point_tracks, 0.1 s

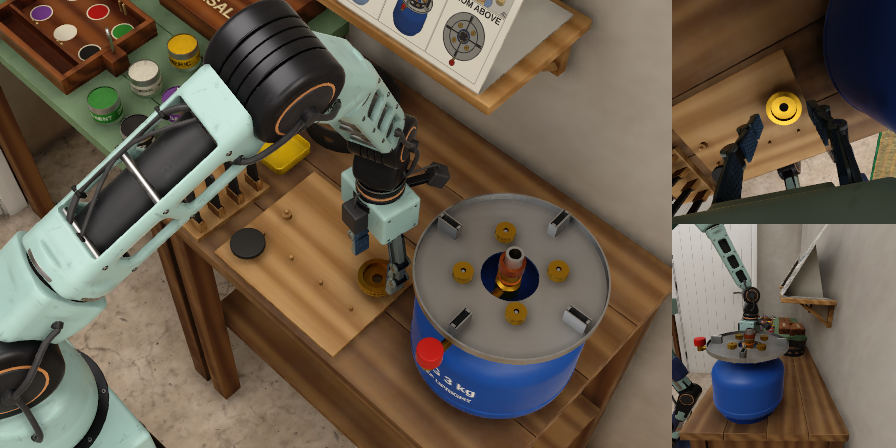R 59 53 1353, 1 57 82, 58 67 -47, 70. Camera 1214, -2 -57 -82
0: (378.6, 211.9, 1.254)
1: (358.1, 239.1, 1.374)
2: (395.8, 282.4, 1.332)

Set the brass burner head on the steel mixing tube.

0: (378.4, 215.8, 1.262)
1: (358.1, 242.5, 1.382)
2: (395.6, 285.7, 1.339)
